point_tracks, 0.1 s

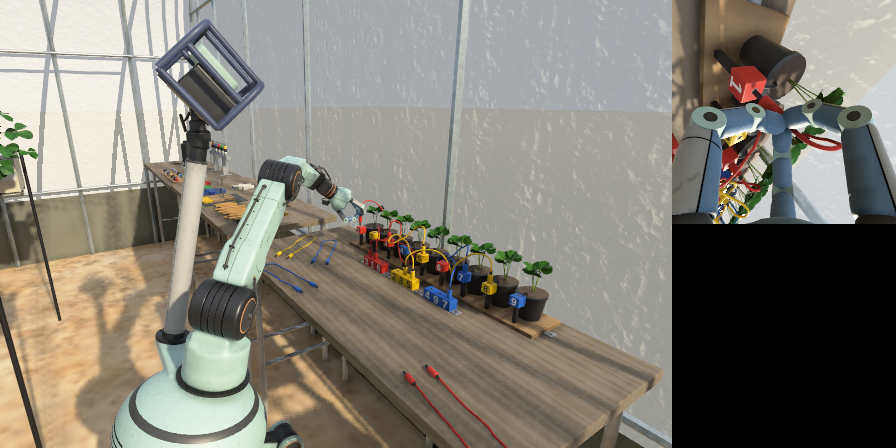R 95 -35 1549, 71 53 46, 60 -80 -1, 0, tips 0 -7 130, 9 2 134, -8 2 134. Base. Camera 561, -1 -95 -30
0: (337.4, 196.4, 1.494)
1: (358.0, 215.9, 1.549)
2: (361.2, 211.7, 1.549)
3: (0.000, -0.007, 0.130)
4: (0.009, 0.002, 0.134)
5: (-0.008, 0.002, 0.134)
base: (0.000, 0.000, 0.000)

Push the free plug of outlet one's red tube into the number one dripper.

0: (337.8, 197.5, 1.494)
1: (357.8, 217.6, 1.550)
2: (362.4, 211.4, 1.550)
3: (0.000, 0.005, 0.121)
4: (-0.014, -0.009, 0.112)
5: (0.015, -0.009, 0.112)
